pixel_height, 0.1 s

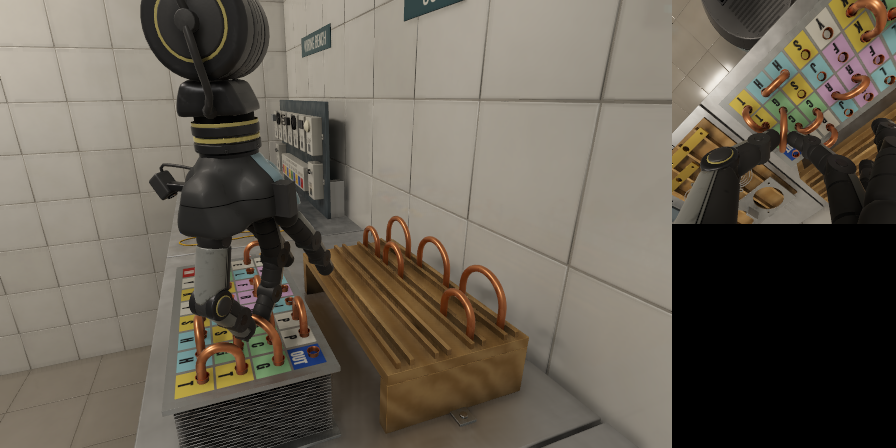R -95 224 363, 2 100 5, 43 -6 90, 7, tips 0 -17 176, 30 115 164, 0 13 178, -30 115 165. Camera 382, -1 32 95, 100 2 0

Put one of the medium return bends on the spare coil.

R253313155500500500496t500501500i500500500m500498499r500500500
